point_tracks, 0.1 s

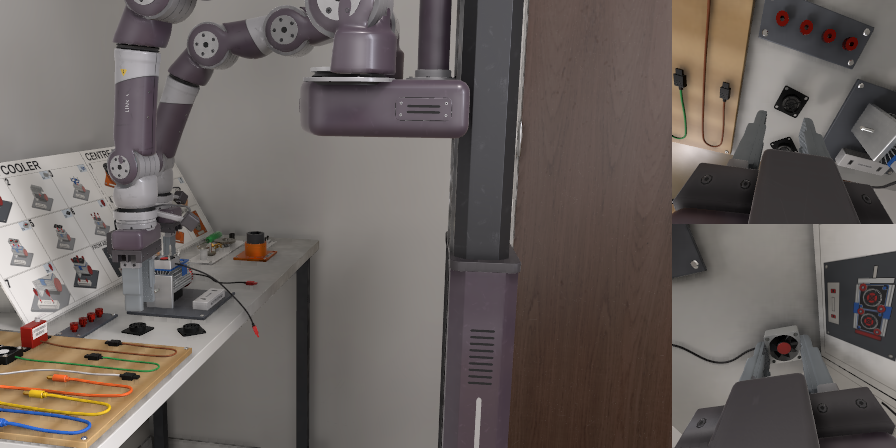R -389 84 1493, -3 98 20, -98 -7 19, 39. L -327 125 1133, -1 98 18, 8 -18 98, 42. Base. Camera 1159, 1 -98 -19
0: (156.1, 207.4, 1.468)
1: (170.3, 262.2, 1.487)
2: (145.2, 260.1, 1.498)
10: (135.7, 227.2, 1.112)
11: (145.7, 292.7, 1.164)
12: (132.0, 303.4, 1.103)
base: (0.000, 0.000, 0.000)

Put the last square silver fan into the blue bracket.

0: (159.2, 189.5, 1.459)
1: (168.0, 245.3, 1.479)
2: (145.6, 241.7, 1.489)
10: (135.7, 227.1, 1.111)
11: (145.7, 292.7, 1.163)
12: (132.1, 303.4, 1.103)
